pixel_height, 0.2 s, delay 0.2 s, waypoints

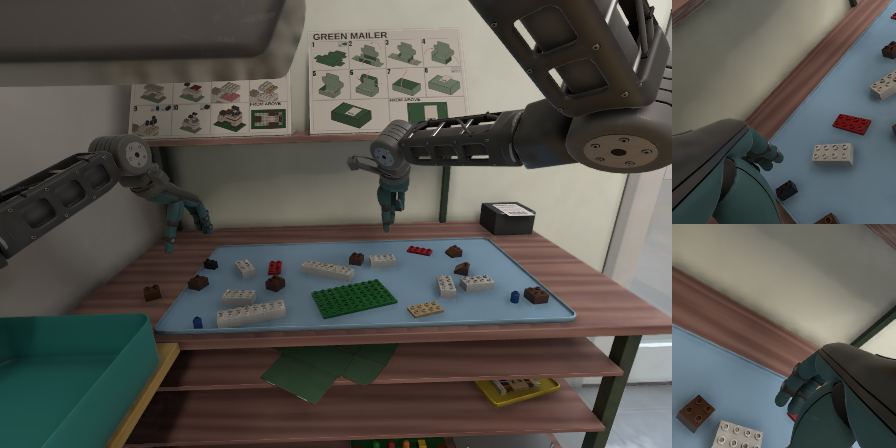R 116 274 766, 0 100 0, 20 0 98, 43, tips 16 19 124, 23 76 126, 6 77 125, -10 40 65. L -331 272 693, 0 100 0, -36 -1 -93, 96, tips 15 12 123, 21 -106 124, 4 -106 125, -13 -107 122. Base. Camera 399, -1 34 94, 100 3 0

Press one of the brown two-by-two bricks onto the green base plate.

R370233093500509500507t499496500i500502500m500502500r500500501 L189237127500500500500 B499500500
